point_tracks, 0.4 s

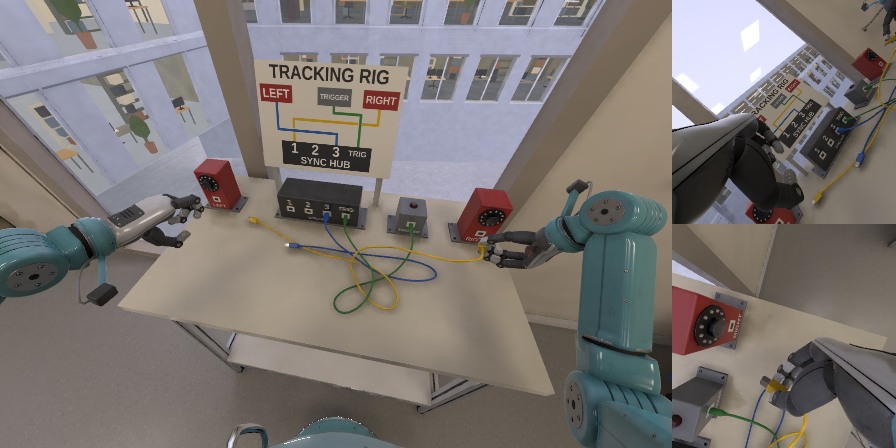R 349 51 551, -67 -5 74, 42 80 43, 9, tips 15 34 124, 23 59 125, 6 58 125. L -290 3 488, 24 20 95, -50 87 -5, 16, tips 17 -25 107, 17 -68 108, 6 -43 74. Base. Head 0 46. Camera 570, 0 -69 -72
0: (554.6, 252.4, 0.462)
1: (483.7, 240.3, 0.545)
2: (485.6, 249.8, 0.558)
3: (0.015, 0.034, 0.124)
4: (0.023, 0.059, 0.125)
5: (0.006, 0.058, 0.125)
10: (133.1, 209.8, 0.374)
11: (189.6, 231.8, 0.487)
12: (198.8, 216.7, 0.489)
13: (0.017, -0.025, 0.107)
14: (0.017, -0.068, 0.108)
15: (0.006, -0.043, 0.074)
base: (0.000, 0.000, 0.000)
head: (0.002, 0.802)

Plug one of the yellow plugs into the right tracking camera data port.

0: (556.6, 253.2, 0.462)
1: (485.7, 242.3, 0.546)
2: (486.9, 248.8, 0.555)
3: (0.017, 0.049, 0.119)
4: (0.023, 0.052, 0.123)
5: (0.006, 0.051, 0.122)
10: (134.7, 209.6, 0.372)
11: (190.8, 231.7, 0.485)
12: (200.2, 216.5, 0.487)
14: (0.017, -0.068, 0.107)
15: (0.006, -0.044, 0.074)
base: (-0.018, -0.090, 0.086)
